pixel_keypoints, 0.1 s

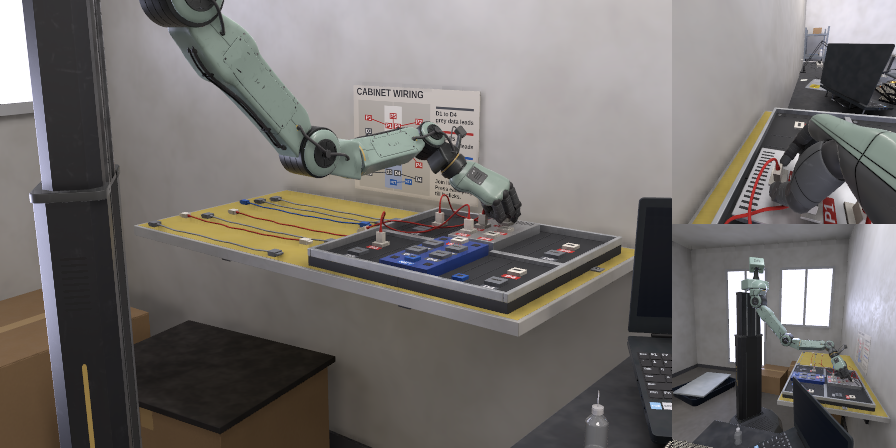R 395 -22 1935, 41 68 61, 69 21 -69, 15, tips 19 32 148, 20 80 150, 8 52 86, -13 49 79. Base. Camera 531, -2 -97 -24

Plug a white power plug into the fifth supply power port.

R651431500661483499671487501t500501500i499499500m500500503r500499500 B500500500
